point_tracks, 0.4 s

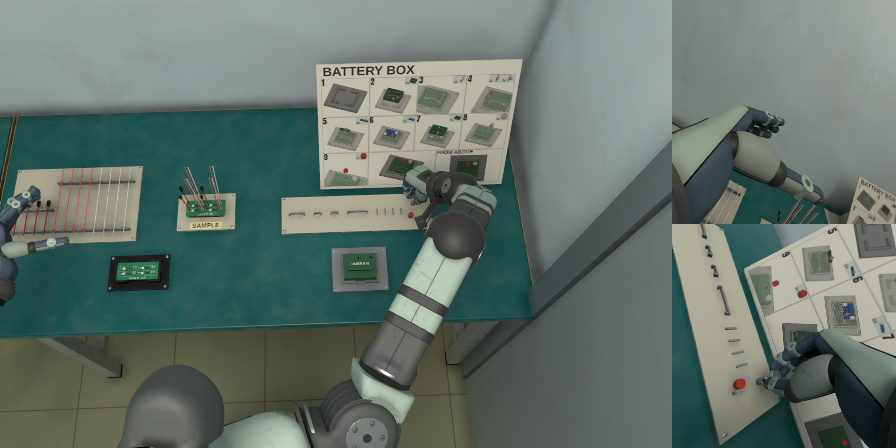R 173 -61 1367, 0 40 92, -54 -77 34, 8, tips 13 28 105, 20 47 105, 5 49 105, -8 34 50. L -457 -11 976, 80 -51 33, 58 79 -20, 81, tips 13 10 103, 18 -89 104, 3 -89 105, -11 -90 102. Base. Camera 1279, 0 -40 -92
0: (420.0, 169.4, 1.258)
1: (416.7, 200.2, 1.363)
2: (409.4, 190.8, 1.372)
3: (0.013, 0.028, 0.105)
4: (0.020, 0.047, 0.105)
5: (0.005, 0.049, 0.105)
6: (-0.008, 0.034, 0.050)
10: (-29.3, 255.6, 0.937)
11: (61.7, 241.2, 0.966)
12: (30.6, 191.1, 0.986)
13: (0.013, 0.010, 0.103)
14: (0.018, -0.089, 0.104)
15: (0.003, -0.089, 0.105)
16: (-0.011, -0.090, 0.102)
base: (0.000, 0.000, 0.000)

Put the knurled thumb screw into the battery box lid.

0: (406.4, 183.5, 1.223)
1: (404.9, 210.9, 1.331)
2: (396.1, 207.7, 1.334)
3: (0.014, 0.035, 0.102)
4: (0.019, 0.043, 0.104)
5: (0.005, 0.045, 0.103)
6: (-0.008, 0.035, 0.048)
10: (-28.9, 255.4, 0.937)
11: (62.0, 241.1, 0.966)
12: (30.9, 190.9, 0.986)
